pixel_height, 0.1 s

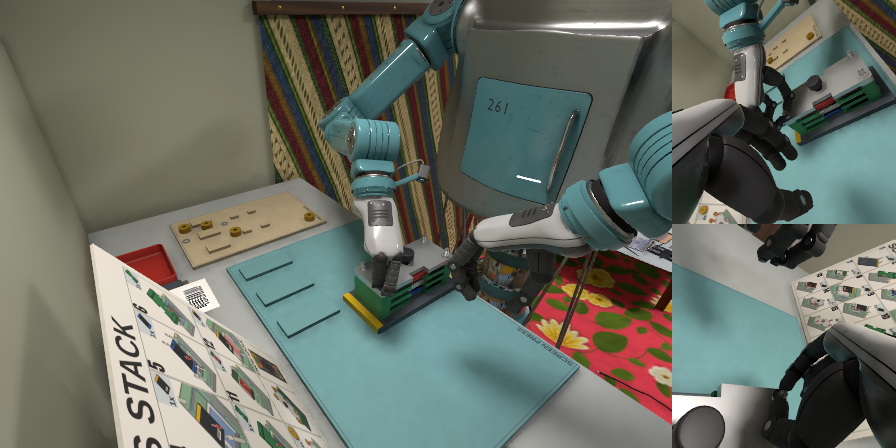R 71 362 411, 0 100 -4, 0 -4 -100, 3, tips 18 33 106, 18 59 108, 7 44 65. L 189 292 318, 0 100 0, 82 0 -58, 33, tips 15 -23 125, 24 -71 126, 7 -71 125. Base. Camera 443, 0 52 86, 100 0 0

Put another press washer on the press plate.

R381288078500500500497t500501500i500499500m500500500 L492294151t500500500i500499500m500500500
